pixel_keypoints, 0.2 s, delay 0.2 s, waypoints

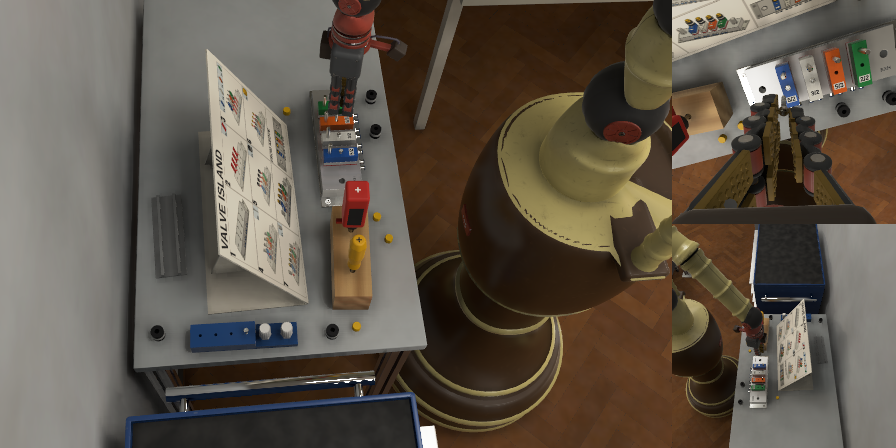R 11 -223 1292, -7 47 88, 15 -87 48, 8. Base. Camera 1280, 7 -46 -89

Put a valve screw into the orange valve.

R512244576507311572506297569 B500500500
